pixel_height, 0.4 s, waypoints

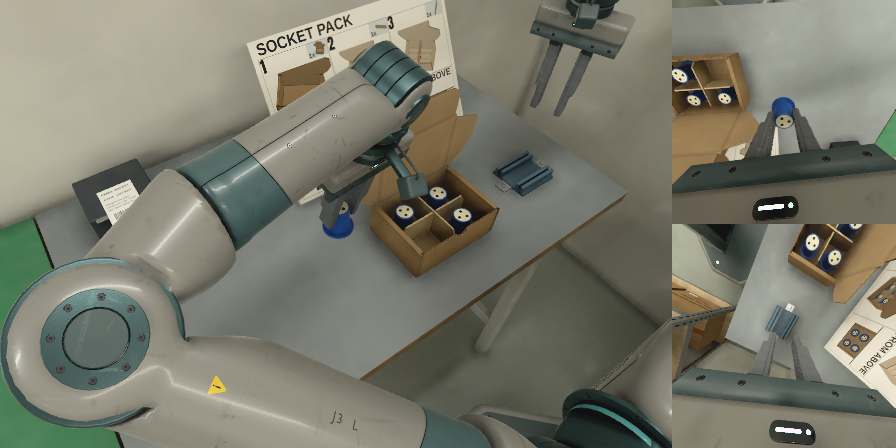R 370 512 684, 0 100 0, -82 0 58, 30. L 7 536 457, -18 96 20, -77 -1 -64, 32. Base. Camera 694, 0 78 63, 100 0 0

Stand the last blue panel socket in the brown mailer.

R548102182500500500500 L436207118500510499490
